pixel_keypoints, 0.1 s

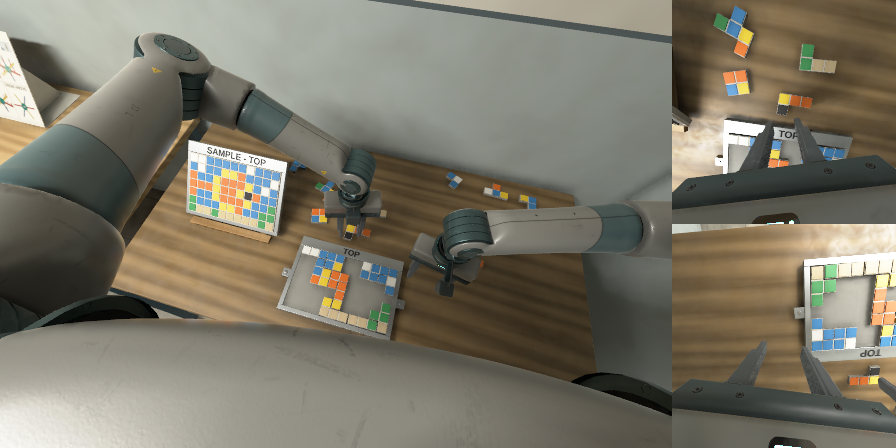R 224 138 710, 0 47 88, -88 -42 23, 63. L 38 21 779, 0 47 88, 100 -2 1, 38. Base. Head 9 62. Camera 770, 0 -47 -88

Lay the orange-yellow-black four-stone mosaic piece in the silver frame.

R627529530623570523594544527 L514471508522506505501504509 B500500500
